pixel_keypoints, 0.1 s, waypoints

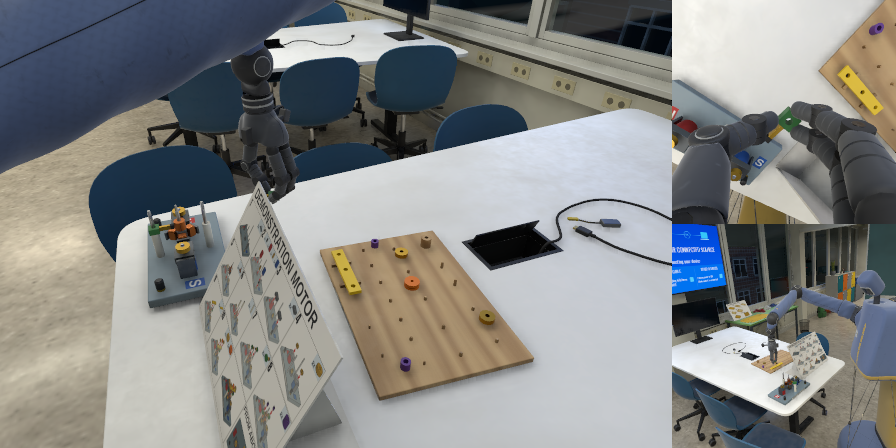R -140 -75 965, 5 83 55, 81 29 -51, 13, tips 0 -18 175, 15 17 177, -15 19 177. Base. Camera 650, -1 -83 -56

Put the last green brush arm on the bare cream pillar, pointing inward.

R378358504386434501392438508t500515493i500488495m500487495 B500500500
